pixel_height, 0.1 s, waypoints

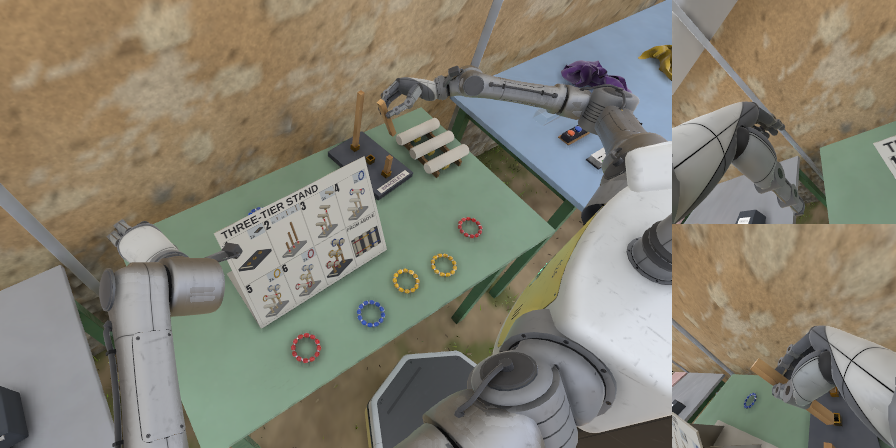R 170 765 899, -69 42 -59, -65 2 76, 11, tips 16 35 134, 25 62 135, 7 62 135, -12 61 131. L -300 661 364, -29 93 24, 71 37 -60, 104, tips 9 10 133, 25 -112 135, 6 -113 135, -11 -113 131. Base. Camera 1038, 3 83 56, 100 -4 0

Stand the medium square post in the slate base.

R381110258494500507489t501524491i498487495m500494497r501496499 L154256376500500499500 B500500500
